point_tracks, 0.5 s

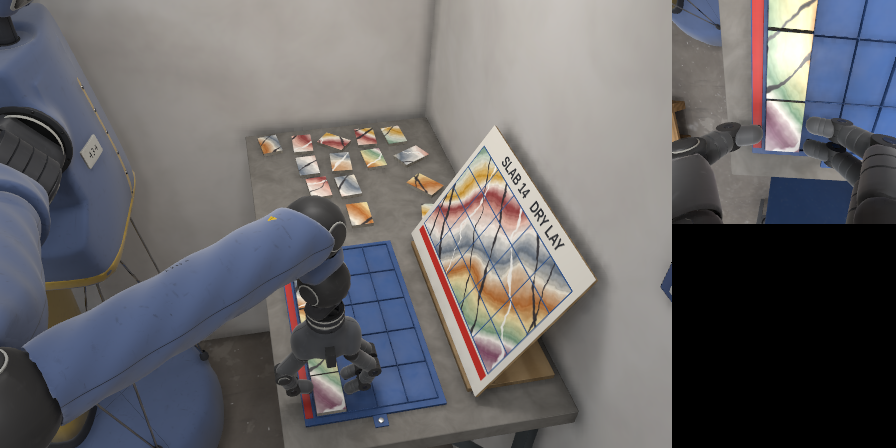R -14 277 1103, 1 74 67, 98 -13 13, 49, tips 0 -36 159, 15 35 160, -15 35 160. Base. Camera 1810, -1 -75 -66
0: (325.3, 341.8, 1.023)
1: (307.0, 388.8, 1.099)
2: (346.7, 382.1, 1.107)
3: (0.000, -0.036, 0.159)
4: (0.015, 0.035, 0.160)
5: (-0.015, 0.035, 0.160)
base: (0.000, 0.000, 0.000)

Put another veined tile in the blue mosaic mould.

0: (332.9, 285.0, 1.084)
1: (317.3, 338.4, 1.151)
2: (350.4, 322.6, 1.176)
4: (0.015, 0.034, 0.160)
5: (-0.015, 0.034, 0.160)
